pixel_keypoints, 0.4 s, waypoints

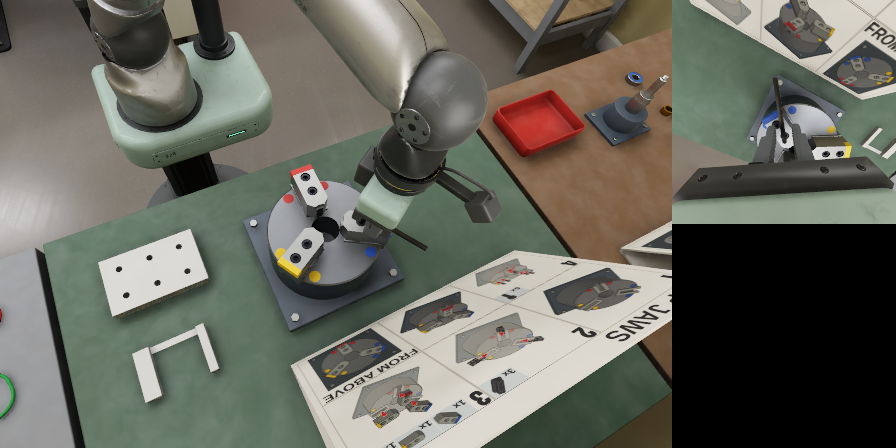R 56 -6 530, -12 42 90, -51 75 -42, 22. Base. Camera 618, 9 -44 -89

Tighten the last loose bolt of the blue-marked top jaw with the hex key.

R567417500545482491538499508 B500500500
